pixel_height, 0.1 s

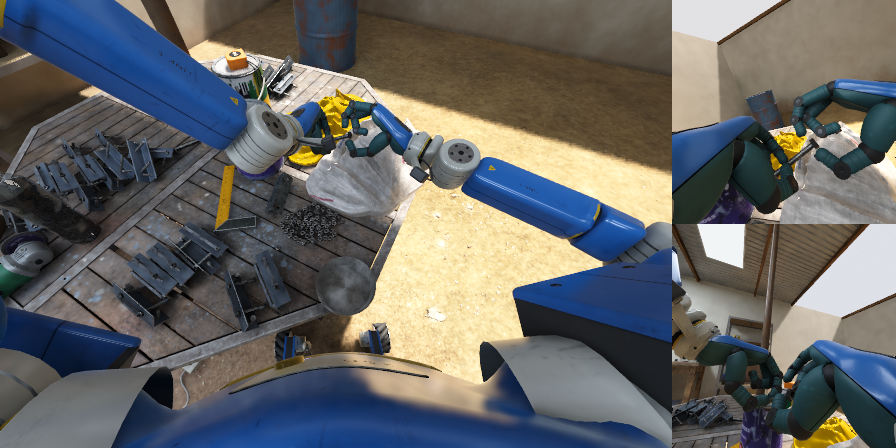R 14 329 420, -89 44 14, -22 -66 71, 11, tips 17 29 107, 17 65 108, 6 43 74. L -16 355 433, 42 86 29, 4 31 -95, 0, tips 18 -37 106, 19 -53 109, 7 -46 62. Camera 635, 0 85 53, 100 0 0

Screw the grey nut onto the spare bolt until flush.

R344134305553476492499t500500500i500500500m500500500 L328141280t501495498i501505497m500500500
